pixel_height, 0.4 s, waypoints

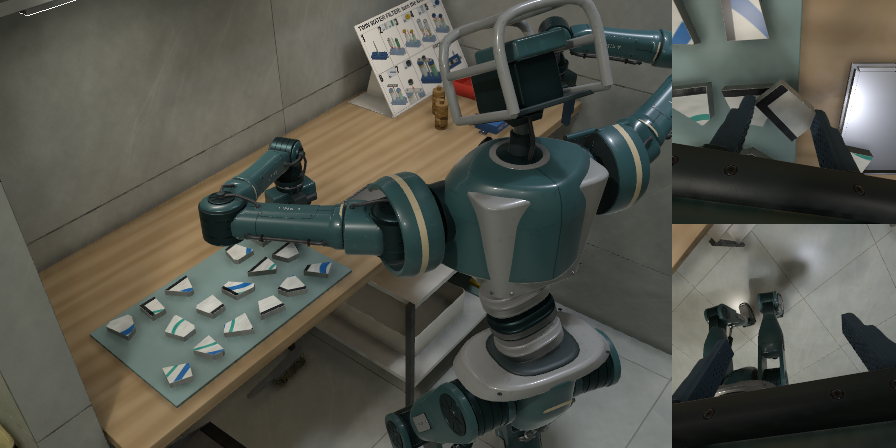R 415 768 1378, 0 100 0, 93 0 37, 110. L -155 974 1314, 0 100 -1, 82 1 57, 56. Base. Camera 1033, -3 59 81, 100 6 0

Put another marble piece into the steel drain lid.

R542125265 L319214048500566499492 B500500500
